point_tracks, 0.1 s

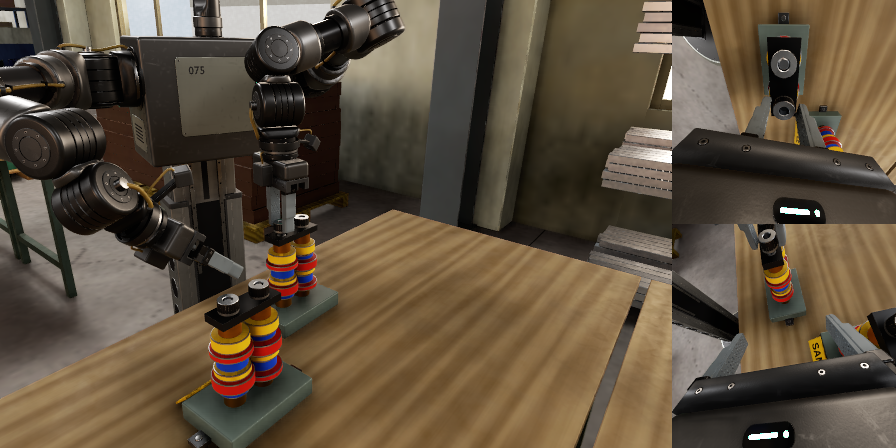R -200 55 738, 46 41 79, 78 25 -58, 110. L -100 -4 848, -2 93 37, 62 30 -72, 36. Base. Camera 518, 2 -93 -37
0: (150.2, 226.9, 0.643)
1: (184.3, 246.0, 0.775)
2: (235.3, 270.2, 0.700)
10: (278.5, 156.0, 0.803)
11: (288.7, 225.4, 0.827)
12: (272.3, 216.2, 0.868)
base: (0.000, 0.000, 0.000)

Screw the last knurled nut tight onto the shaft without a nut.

0: (150.5, 227.0, 0.643)
1: (184.5, 246.1, 0.775)
2: (235.4, 270.4, 0.700)
10: (278.8, 156.6, 0.804)
11: (294.8, 223.2, 0.841)
12: (266.7, 219.2, 0.856)
